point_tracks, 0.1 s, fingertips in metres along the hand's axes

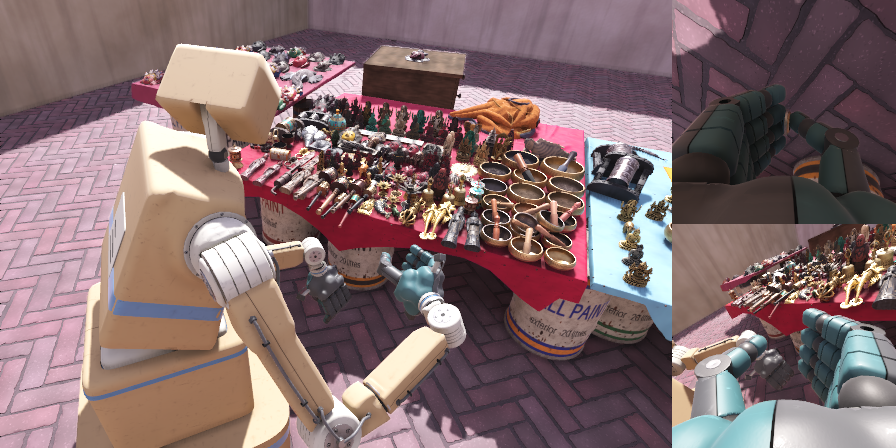R 174 105 1118, -26 -45 86, 90 20 38, 49, tips 0 -39 180, 43 36 183, 14 36 183, -14 36 183, -43 36 183. L -15 308 1470, 24 83 51, -72 -20 66, 2, tips 0 19 179, 43 -8 183, 14 -8 183, -14 -8 183, -43 -8 183. Camera 1207, 4 -82 -57
0: (417.1, 286.5, 1.015)
1: (387.3, 259.1, 1.105)
2: (408.6, 263.2, 1.131)
3 thumb: (0.000, -0.039, 0.180)
4 index: (0.043, 0.036, 0.183)
5 middle: (0.014, 0.036, 0.183)
6 ring: (-0.014, 0.036, 0.183)
7 little: (-0.043, 0.036, 0.183)
10: (322.6, 283.3, 1.409)
11: (328.8, 307.3, 1.477)
12: (333.1, 309.3, 1.463)
13 thumb: (0.000, 0.019, 0.179)
14 index: (0.043, -0.008, 0.183)
15 middle: (0.014, -0.008, 0.183)
16 ring: (-0.014, -0.008, 0.183)
17 little: (-0.043, -0.008, 0.183)

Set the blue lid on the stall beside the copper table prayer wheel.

0: (417.1, 286.5, 1.015)
1: (387.3, 259.1, 1.105)
2: (408.7, 263.3, 1.131)
3 thumb: (0.000, -0.040, 0.180)
10: (312.5, 275.3, 1.399)
11: (320.2, 300.0, 1.465)
12: (323.9, 301.8, 1.452)
13 thumb: (0.000, 0.014, 0.177)
14 index: (0.043, -0.006, 0.182)
15 middle: (0.014, -0.006, 0.182)
16 ring: (-0.014, -0.006, 0.182)
17 little: (-0.043, -0.007, 0.182)
